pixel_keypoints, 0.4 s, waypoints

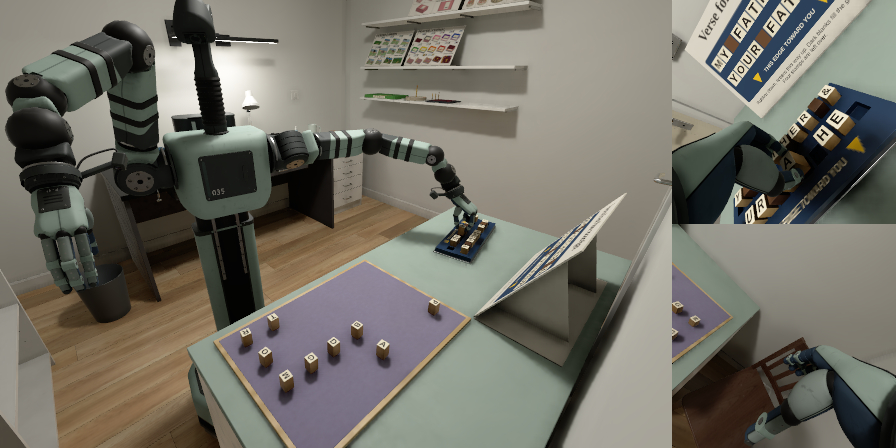R -363 60 462, 1 89 45, 52 38 -76, 81, tips 13 -10 103, 18 89 104, 3 90 105, -11 90 102. L 445 13 1097, 0 89 45, -79 -28 55, 7, tips 13 -25 104, 13 -52 105, 6 -38 53, -8 -36 47. Base. Camera 561, -1 -89 -45

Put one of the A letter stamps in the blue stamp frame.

R223444500 L631460504622506501627508506t502484495i502514495m500500500r500500500 B500500500
